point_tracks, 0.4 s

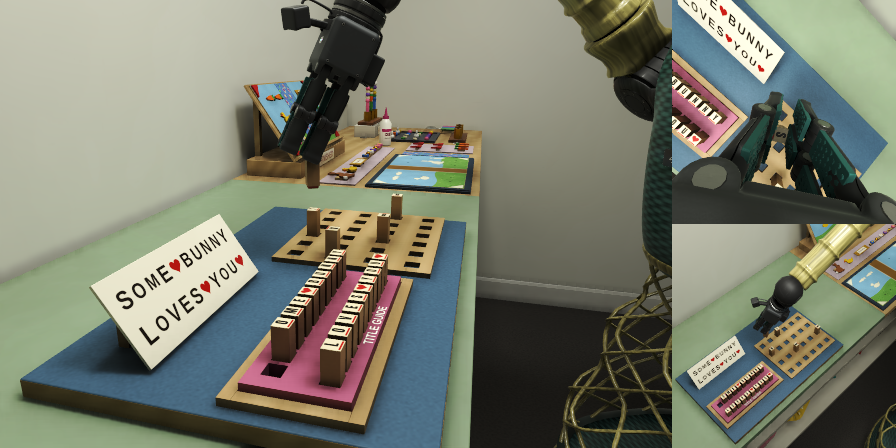R -41 -101 633, -41 89 20, -20 -30 93, 15. Camera 1036, 1 -95 -30
0: (342.7, 47.8, 0.609)
1: (304.2, 143.0, 0.617)
2: (300.1, 138.6, 0.649)

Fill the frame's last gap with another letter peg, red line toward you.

0: (331.4, 46.6, 0.526)
1: (298.0, 158.9, 0.519)
2: (284.0, 155.0, 0.541)
